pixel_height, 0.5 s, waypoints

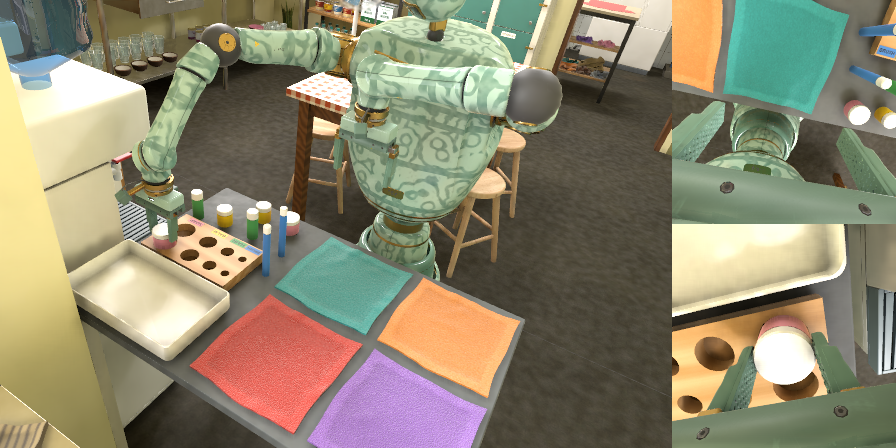R -340 752 955, -1 100 -1, -86 0 50, 53. L 113 522 930, 0 100 0, -87 0 50, 110. Base. Camera 816, 6 58 81, 99 -11 0

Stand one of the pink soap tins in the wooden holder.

R163234055501499499496 L360175284 B500500500
